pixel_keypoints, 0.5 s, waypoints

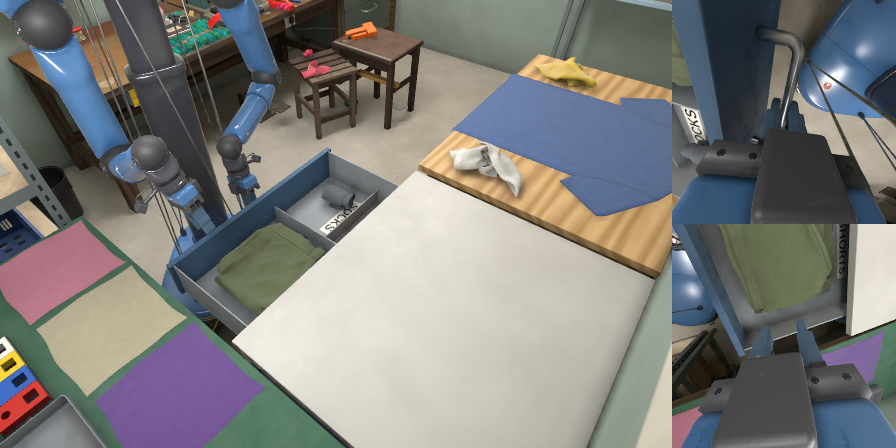R -331 2 1092, 35 71 61, 70 23 -68, 36. L -276 -58 1446, 20 78 60, -75 -28 61, 12. Base. Camera 1047, -3 -69 -72

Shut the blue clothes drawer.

R342446500363497500374505500 L406428498416473495420474500 B516506500
